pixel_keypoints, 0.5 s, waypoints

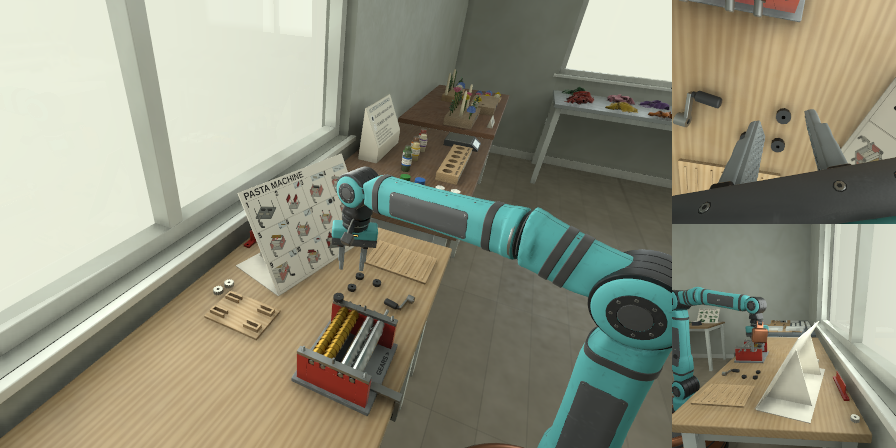R 40 106 1010, -6 85 52, -100 -7 1, 41. Base. Camera 740, 6 -85 -53

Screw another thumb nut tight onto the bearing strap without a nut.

R520518564527567574506576547
